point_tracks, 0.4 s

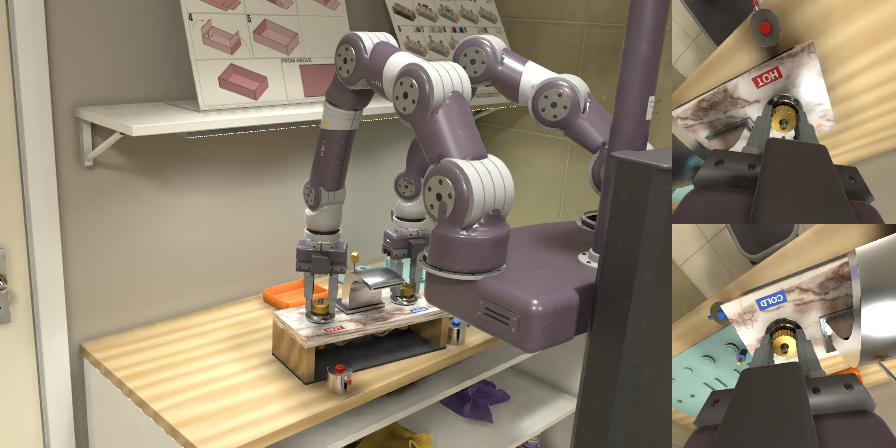R 144 132 1517, -4 96 29, -92 8 -39, 34. L -30 156 1414, -4 96 29, -100 -5 5, 34. Base. Camera 686, 4 -96 -29
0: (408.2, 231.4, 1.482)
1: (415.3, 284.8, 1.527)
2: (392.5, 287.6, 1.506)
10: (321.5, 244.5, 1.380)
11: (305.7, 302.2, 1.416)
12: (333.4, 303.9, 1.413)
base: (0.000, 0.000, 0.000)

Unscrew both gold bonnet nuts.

0: (408.3, 231.3, 1.482)
1: (419.4, 284.9, 1.527)
2: (388.7, 287.2, 1.507)
10: (321.4, 244.4, 1.380)
11: (302.4, 301.1, 1.421)
12: (337.2, 304.7, 1.409)
